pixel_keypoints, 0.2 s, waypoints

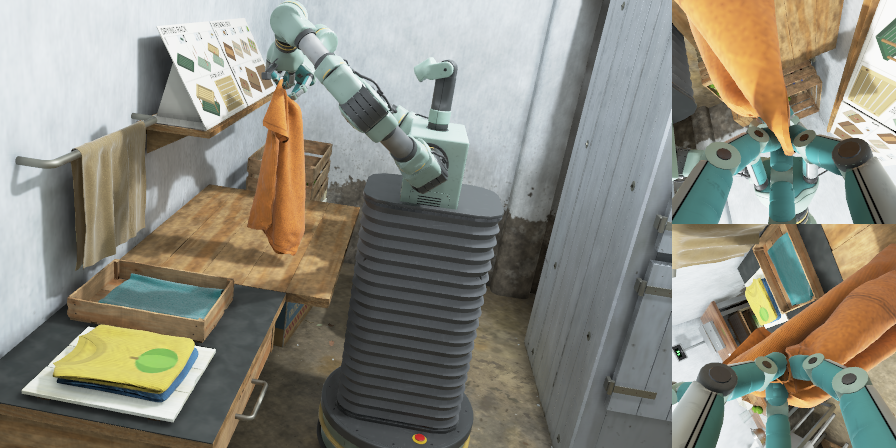R -144 -354 1776, -43 82 -38, 75 56 35, 3, tips 0 -5 146, 4 9 147, -14 1 145. L -144 -385 1697, -14 42 90, -99 -8 -12, 0, tips 0 9 148, 5 -5 148, -5 -5 148. Base. Camera 1593, 11 -93 -35

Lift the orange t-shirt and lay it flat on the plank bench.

R468267500441305498456322503t500525482i470477470m532489477 L448243500435284498457288501t500470479i467521468m534522467 B500500500
